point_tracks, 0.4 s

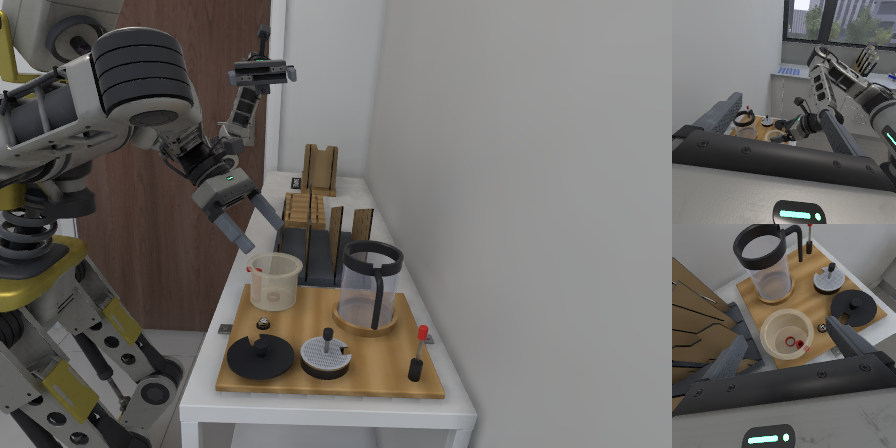R -129 16 729, 65 75 5, -28 31 -91, 110. L -147 -297 845, 22 43 -88, -98 13 -18, 110. Base. Camera 411, 10 -93 -35
0: (215.6, 180.0, 0.722)
1: (276.8, 220.8, 0.788)
2: (243.5, 245.3, 0.670)
10: (259.3, 70.6, 0.951)
11: (229.9, 79.0, 0.834)
12: (294.3, 74.6, 0.857)
base: (0.000, 0.000, 0.000)

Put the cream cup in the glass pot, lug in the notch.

0: (224.9, 197.6, 0.730)
1: (284.7, 236.6, 0.796)
2: (253.1, 263.6, 0.678)
10: (259.3, 70.6, 0.951)
11: (229.9, 79.0, 0.834)
12: (294.3, 74.7, 0.857)
